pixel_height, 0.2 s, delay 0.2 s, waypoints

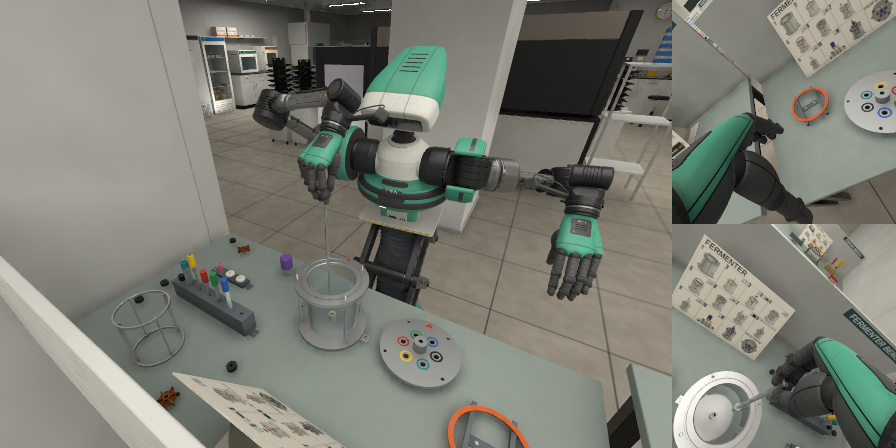R -27 291 617, -1 100 -1, -53 -1 -85, 0, tips 15 40 124, 24 55 126, 6 50 125, -10 42 59, -22 40 54. L 476 440 519, 0 100 0, 46 0 89, 96, tips 15 12 123, 21 -106 124, 4 -106 125, -13 -107 122, -28 -104 102. Base. Camera 703, 0 51 86, 100 1 0

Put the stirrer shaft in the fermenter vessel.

R328203393500500500500t501504499i500498500m501499500r500500500l501500501 L552274263499500500500t500500500i500500500m500500500r500500500l500500500 B500500500
